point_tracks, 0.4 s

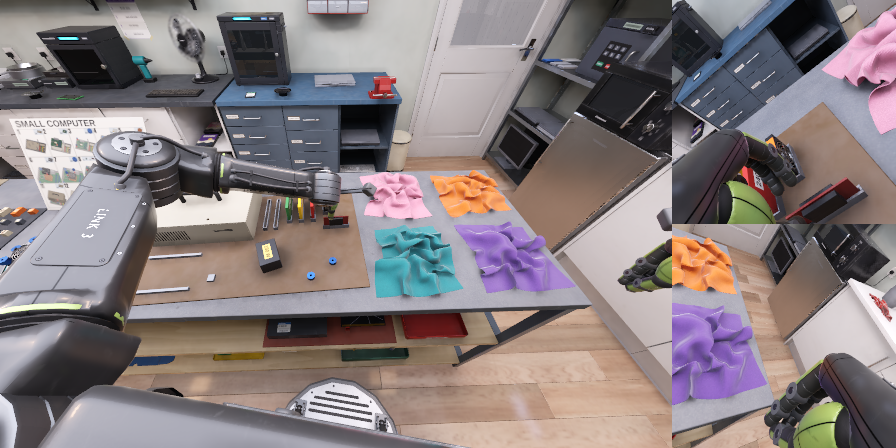R 509 102 381, 0 67 74, 68 -55 49, 0, tips 14 43 123, 24 50 125, 6 51 126, -10 41 60, -21 40 55. L -17 -40 687, -1 60 80, 7 80 -60, 26, tips 15 -26 124, 24 -67 125, 6 -67 125, -10 -40 66, -21 -39 60. Base. Head 8 48. Camera 571, 0 -67 -74
0: (725.7, 239.7, 0.292)
1: (634.1, 287.0, 0.376)
2: (634.3, 279.0, 0.386)
3: (0.014, 0.043, 0.123)
4: (0.024, 0.050, 0.125)
5: (0.006, 0.051, 0.126)
6: (-0.010, 0.041, 0.060)
7: (-0.021, 0.040, 0.055)
10: (328.8, 180.5, 0.591)
11: (329.9, 215.8, 0.673)
12: (329.0, 204.3, 0.701)
13: (0.015, -0.026, 0.124)
14: (0.024, -0.067, 0.125)
15: (0.006, -0.067, 0.125)
16: (-0.010, -0.040, 0.066)
17: (-0.021, -0.039, 0.060)
base: (0.000, 0.000, 0.000)
head: (0.138, 0.837)

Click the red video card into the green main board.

0: (725.3, 239.7, 0.292)
1: (634.0, 286.9, 0.377)
2: (634.2, 278.9, 0.386)
3: (0.016, 0.046, 0.123)
4: (0.024, 0.049, 0.125)
5: (0.005, 0.049, 0.124)
6: (-0.010, 0.042, 0.060)
7: (-0.021, 0.041, 0.054)
10: (328.7, 180.5, 0.591)
11: (329.8, 215.8, 0.673)
12: (328.9, 204.4, 0.701)
14: (0.024, -0.067, 0.126)
17: (-0.022, -0.039, 0.059)
